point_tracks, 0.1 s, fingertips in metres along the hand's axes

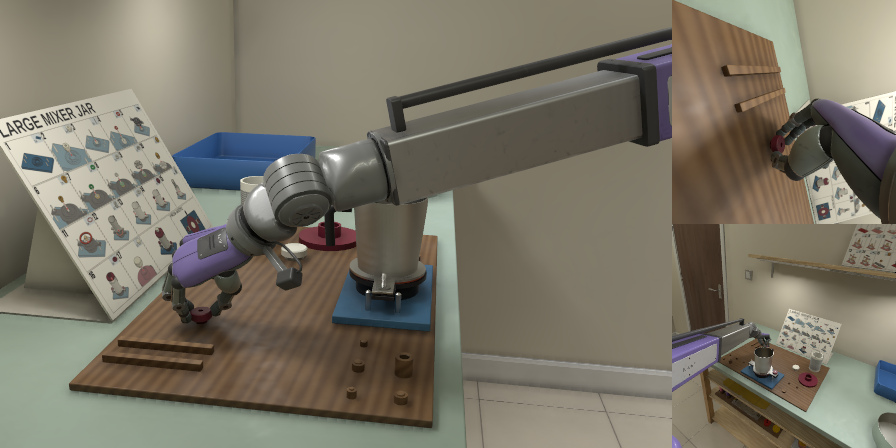R -174 111 888, -12 67 74, -98 4 -19, 20, tips 15 32 121, 23 69 123, 6 66 123, -8 30 75, -17 31 66. Base. Camera 406, 2 -95 -30
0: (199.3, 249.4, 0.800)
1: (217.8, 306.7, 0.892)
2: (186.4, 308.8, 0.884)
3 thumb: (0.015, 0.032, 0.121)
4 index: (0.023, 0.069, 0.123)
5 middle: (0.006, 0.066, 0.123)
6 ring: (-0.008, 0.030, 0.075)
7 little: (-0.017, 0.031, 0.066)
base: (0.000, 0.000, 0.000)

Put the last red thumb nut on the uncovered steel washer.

0: (220.2, 231.7, 0.796)
1: (228.7, 291.4, 0.887)
2: (210.8, 292.7, 0.882)
3 thumb: (0.016, 0.046, 0.117)
4 index: (0.022, 0.063, 0.122)
5 middle: (0.005, 0.058, 0.120)
6 ring: (-0.008, 0.030, 0.071)
7 little: (-0.016, 0.030, 0.062)
